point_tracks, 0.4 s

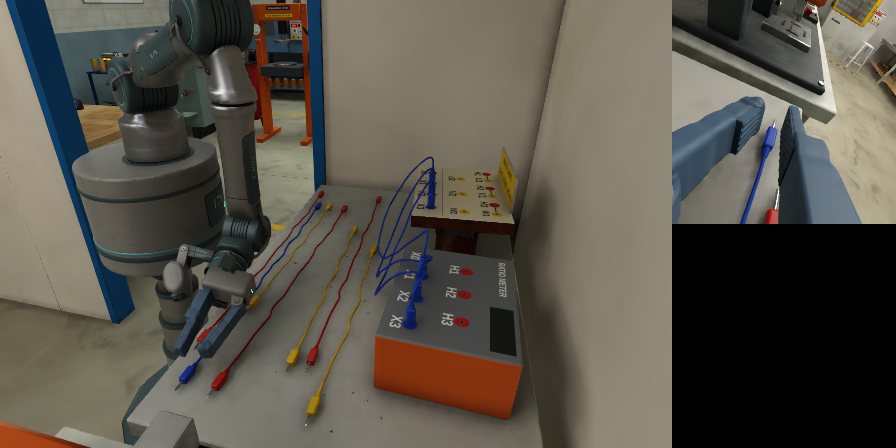R -237 196 672, -25 73 -64, -97 -21 14, 21. Base. Camera 532, -2 -89 -46
0: (218.1, 284.1, 0.749)
1: (197.5, 349.2, 0.669)
2: (174.1, 342.7, 0.675)
base: (0.000, 0.000, 0.000)

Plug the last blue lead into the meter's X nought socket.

0: (215.8, 290.8, 0.748)
1: (195.8, 356.9, 0.669)
2: (172.1, 350.4, 0.673)
